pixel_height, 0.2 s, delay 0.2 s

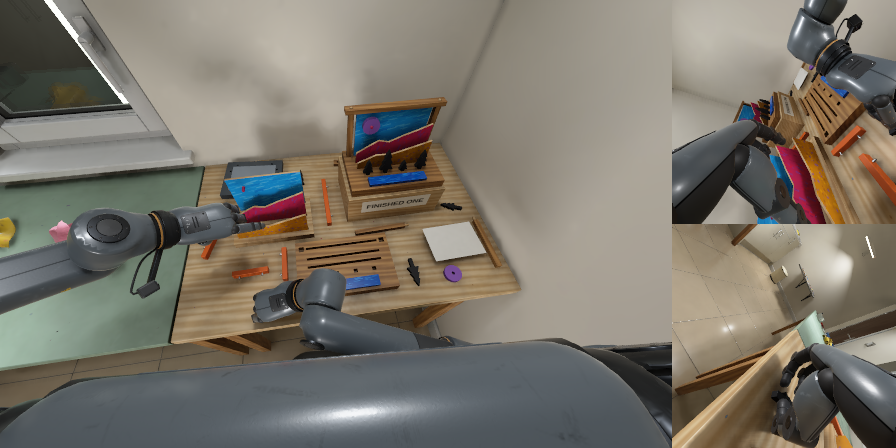R -156 630 162, -23 90 36, -93 -10 -34, 7, tips 18 30 108, 25 63 109, 6 44 75, -13 40 67. L -226 466 283, -1 86 50, -95 16 -28, 71, tips 17 13 122, 29 -105 124, 6 -44 75, -13 -40 67. Base. Head -4 57. Camera 641, 0 84 54, 100 0 0

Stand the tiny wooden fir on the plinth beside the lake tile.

R274304002500500500499t500500500i500499499m500500500r500500501 L233228175500500500501t500500500i500500500m500500500r500500500 B500500500
